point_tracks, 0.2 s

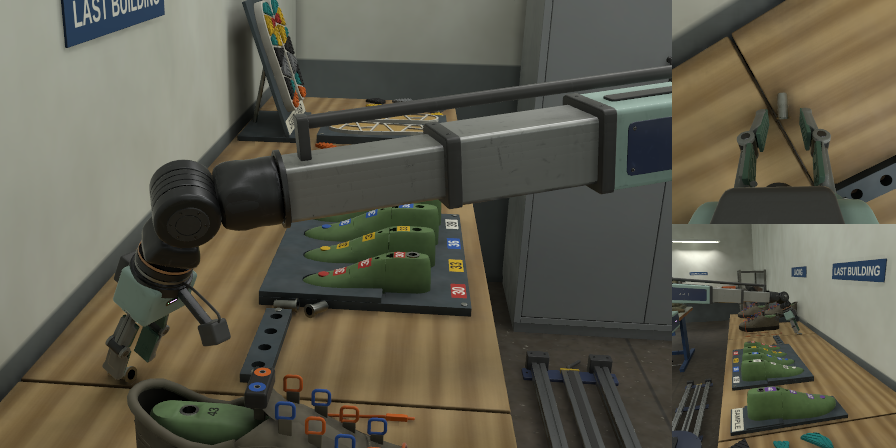R -241 155 985, -37 77 52, 53 -28 80, 38. Camera 517, 2 -94 -34
0: (156.9, 279.2, 0.923)
1: (112.1, 364.6, 0.962)
2: (148.0, 344.6, 1.008)

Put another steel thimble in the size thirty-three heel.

0: (158.0, 292.0, 0.928)
1: (113.3, 376.5, 0.967)
2: (149.0, 356.0, 1.013)
